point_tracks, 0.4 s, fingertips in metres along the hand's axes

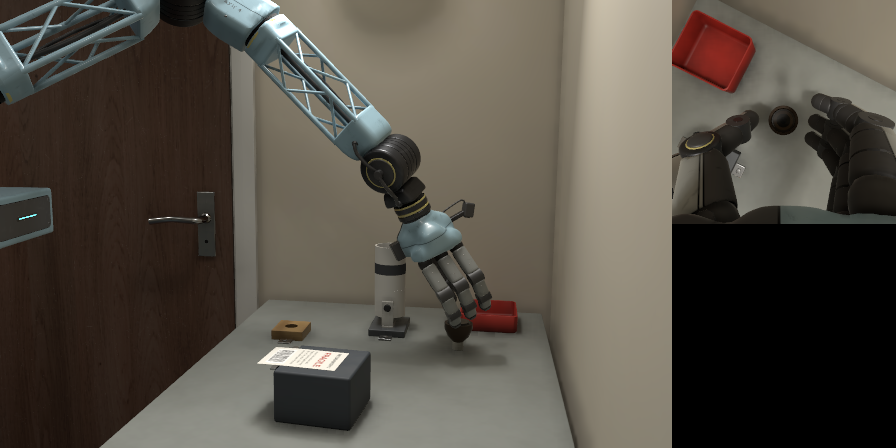R 217 137 1333, 45 86 24, 22 15 -96, 68, tips 0 -47 176, 30 44 178, 0 44 178, -30 43 178. Camera 1272, 0 -99 -15
0: (428.5, 241.9, 1.305)
1: (447.7, 293.7, 1.375)
2: (466.1, 306.1, 1.291)
3 thumb: (0.000, -0.047, 0.176)
4 index: (0.030, 0.044, 0.178)
5 middle: (0.000, 0.044, 0.178)
6 ring: (-0.030, 0.043, 0.178)

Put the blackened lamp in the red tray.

0: (428.1, 260.0, 1.309)
1: (448.2, 311.3, 1.376)
2: (464.5, 323.3, 1.300)
3 thumb: (0.000, -0.041, 0.176)
4 index: (0.030, 0.040, 0.178)
5 middle: (0.000, 0.040, 0.178)
6 ring: (-0.030, 0.040, 0.178)
